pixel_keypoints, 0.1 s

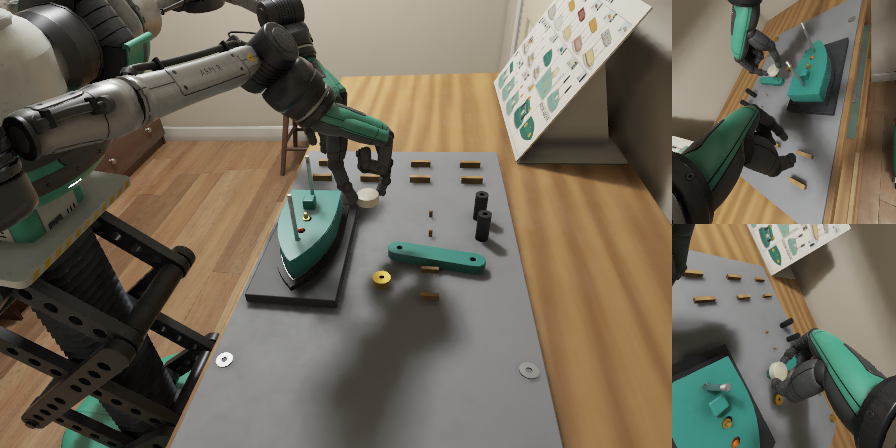R 43 -47 619, 16 89 44, 94 -26 20, 15, tips 15 25 124, 15 67 125, 7 45 63, -10 42 57, -22 41 51. L -32 -145 784, 9 79 60, -54 -47 70, 13, tips 15 -28 125, 15 -66 126, 7 -44 73, -9 -40 66, -21 -39 59. Base. Camera 442, -9 -80 -60

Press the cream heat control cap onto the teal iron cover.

R490314497494446501508443491t501510498i501491498m500500500r500501499l501499501 L473276500478373498485380503t500499500i500500500m500500500r500500500l500500500 B500500500
